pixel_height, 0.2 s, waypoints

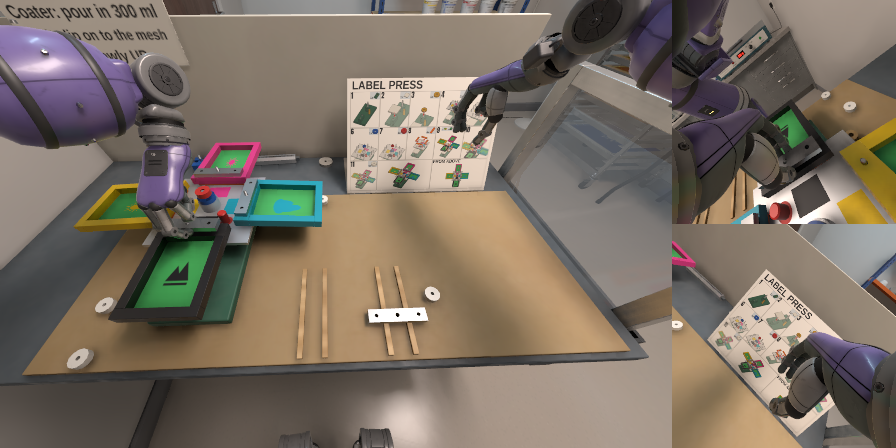R 281 235 454, 0 100 0, -30 0 96, 39, tips 15 20 124, 24 73 125, 6 74 125, -10 40 66. L -279 317 271, 2 100 -1, -1 1 100, 18, tips 15 -30 124, 24 -63 125, 7 -63 125, -10 -42 56. Base. Head -3 50. Camera 464, 0 76 65, 100 0 0

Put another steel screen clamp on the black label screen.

R468131229500500500501t500499500i500500500m500500500r500500500 L186222146500500500485t503473489i498514495m498515494r500500500
